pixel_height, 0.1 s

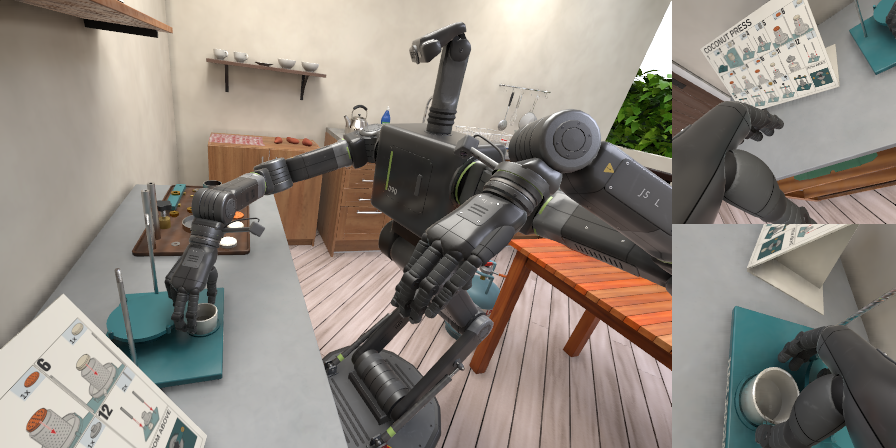R -220 479 525, 2 100 -1, -17 -1 -99, 69, tips 15 4 124, 24 89 126, 6 88 126, -10 40 65, -22 40 57. L 162 241 346, 0 100 0, 87 0 49, 96, tips 15 12 123, 21 -106 124, 4 -106 125, -13 -107 122, -28 -104 102. Base. Camera 535, 5 42 91, 99 -13 0

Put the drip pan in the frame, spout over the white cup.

R199304076500500500499t500500500i500500500m500500500r500500502l500500501 L435290294 B500500500
